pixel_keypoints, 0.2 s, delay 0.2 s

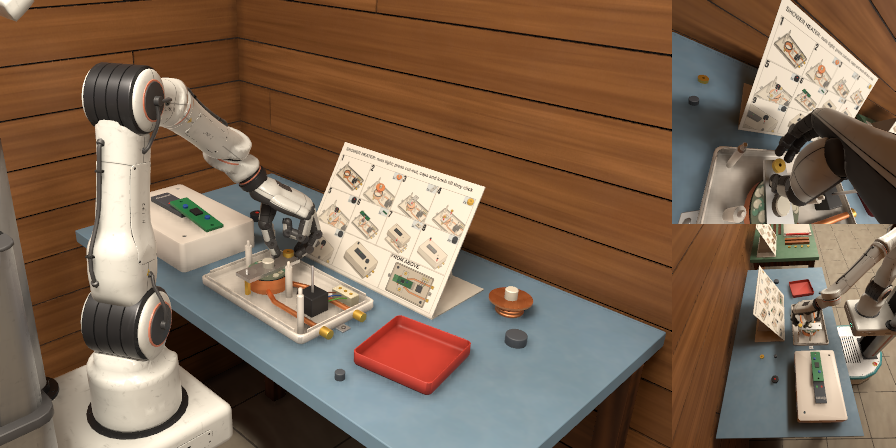R -110 58 1608, -3 91 41, 97 -8 24, 32, tips 22 39 177, 33 92 178, 9 92 177, -14 57 84, -30 56 76. Base. Camera 787, 2 -91 -41

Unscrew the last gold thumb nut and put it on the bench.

R452464501445531511461538490t500502500i500501500m500500500r500499507l500499505 B500500500
